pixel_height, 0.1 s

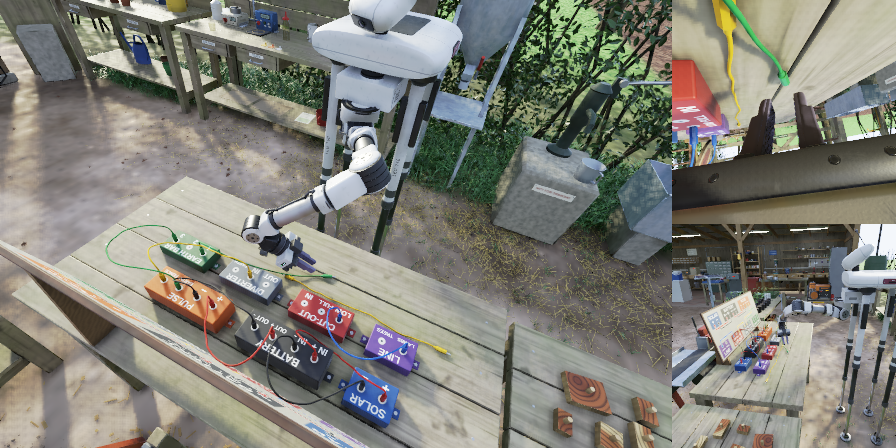R -7 793 597, 75 67 -2, 2 0 100, 22. Base. Camera 854, 7 71 71, 100 -9 0

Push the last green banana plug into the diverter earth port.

R313266054497500500500 B500500500
